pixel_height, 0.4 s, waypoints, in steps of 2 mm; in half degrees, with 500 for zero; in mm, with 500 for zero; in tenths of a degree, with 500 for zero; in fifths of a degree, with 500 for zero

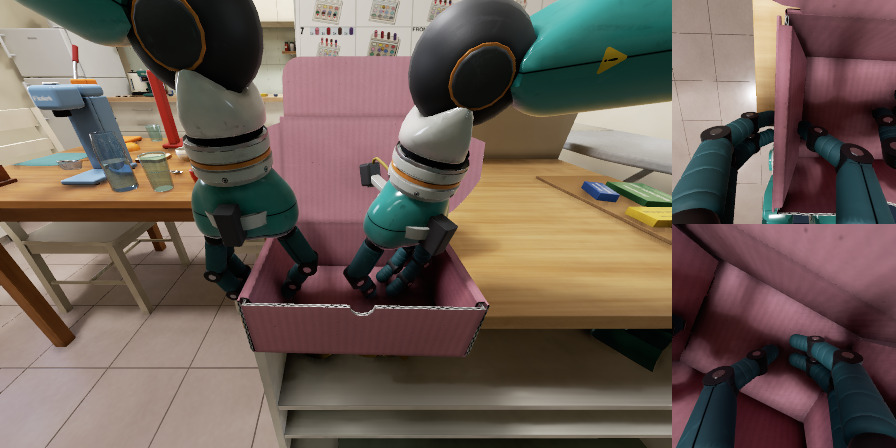R 55 222 237, -13 97 19, 87 2 50, 11, tips 0 -15 145, 12 14 147, -12 13 146. L -78 208 217, 1 99 14, 100 0 -3, 21, tips 0 23 146, 12 -15 145, -12 -15 145. Base. Head 0 30. Camera 1065, 0 50 87, 100 0 0

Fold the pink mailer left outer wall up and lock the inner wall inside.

R380289417499500500508t500500500i500500500m500515506 L263283430500500501484t500485495i500504498m500505498 B500500500
